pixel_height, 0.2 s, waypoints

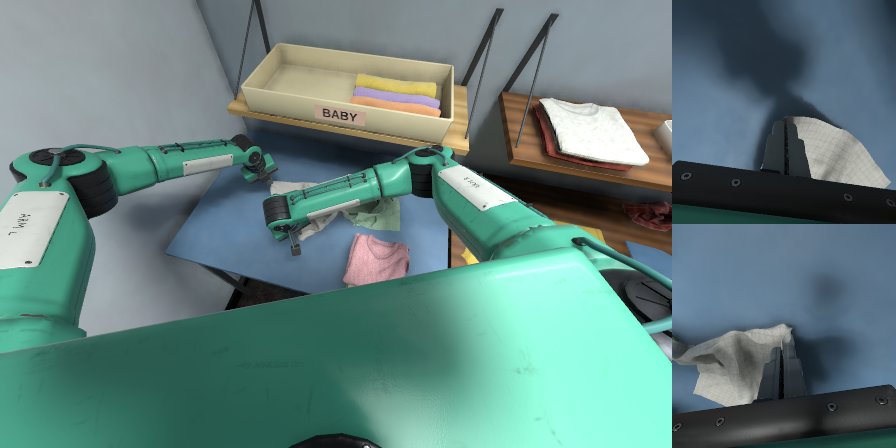R -129 671 353, 6 97 25, -85 18 -49, 2. L -257 669 575, 6 97 25, 86 -18 48, 1. Base. Camera 739, 0 87 50, 100 0 0

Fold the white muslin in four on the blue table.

R302226095505487492498 L264179097505485493499 B500500500
